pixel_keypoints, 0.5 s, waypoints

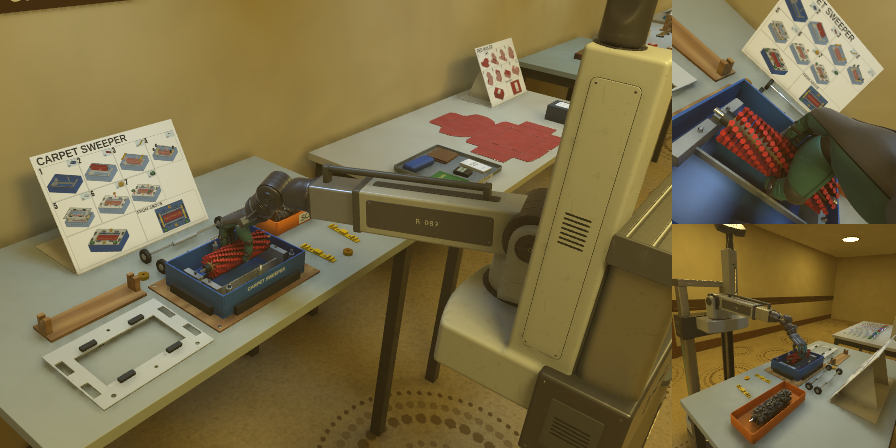R -245 67 1587, -7 87 49, -79 -34 50, 51, tips 15 14 122, 20 80 123, 4 80 123, -12 80 119, -27 77 107. Base. Camera 912, 8 -88 -48

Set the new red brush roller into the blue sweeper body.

R399481503408552506391539501t499522495i500489499m500491498r500496500l500500500 B500500500
